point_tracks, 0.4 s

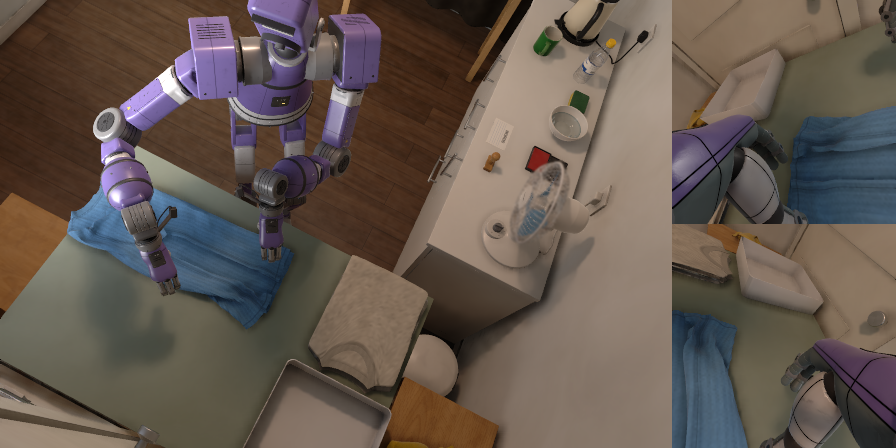R -456 135 1487, -18 33 93, 43 87 -23, 67, tips 15 6 124, 20 88 125, 4 88 125, -12 89 121. L -203 58 1567, -17 33 93, -13 -94 31, 60, tips 15 -10 125, 21 -84 126, 4 -84 125, -12 -84 122. Base. Camera 2426, 16 -39 -91
0: (163.2, 260.8, 1.376)
1: (162.4, 258.3, 1.497)
2: (173.8, 286.7, 1.477)
3: (0.015, 0.006, 0.124)
4: (0.020, 0.088, 0.125)
5: (0.004, 0.088, 0.125)
6: (-0.012, 0.089, 0.121)
10: (266.4, 229.9, 1.456)
11: (263.2, 230.2, 1.580)
12: (265.6, 256.6, 1.555)
13: (0.015, -0.010, 0.125)
14: (0.021, -0.084, 0.126)
15: (0.004, -0.084, 0.125)
16: (-0.012, -0.084, 0.122)
base: (0.000, 0.000, 0.000)

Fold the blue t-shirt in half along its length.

0: (184.5, 269.3, 1.390)
1: (179.8, 269.5, 1.508)
2: (196.6, 293.5, 1.492)
3: (0.015, 0.007, 0.124)
4: (0.021, 0.085, 0.125)
5: (0.004, 0.086, 0.125)
6: (-0.012, 0.088, 0.121)
10: (272.0, 229.0, 1.474)
11: (266.4, 231.2, 1.597)
12: (272.8, 256.0, 1.572)
13: (0.015, -0.011, 0.125)
14: (0.021, -0.083, 0.126)
15: (0.004, -0.083, 0.125)
16: (-0.012, -0.083, 0.122)
